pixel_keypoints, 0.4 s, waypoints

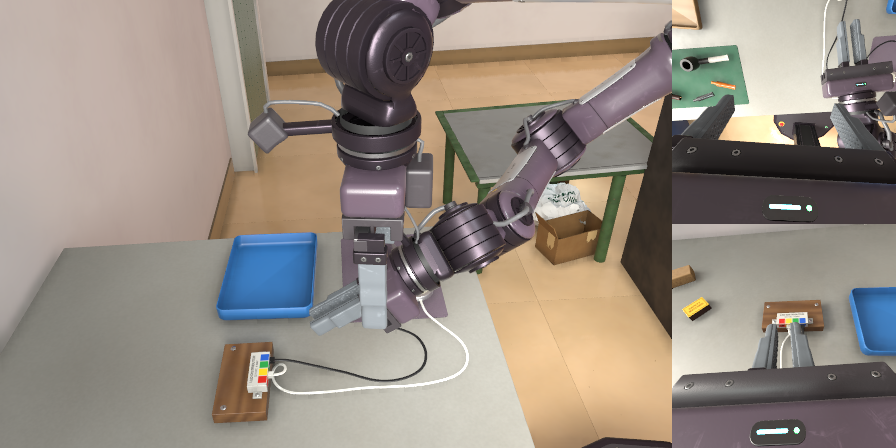R -18 119 747, -83 49 25, -8 -56 83, 14. L 40 42 545, 6 82 57, 14 -57 81, 110. Camera 643, -6 -82 -57

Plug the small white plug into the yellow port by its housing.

done
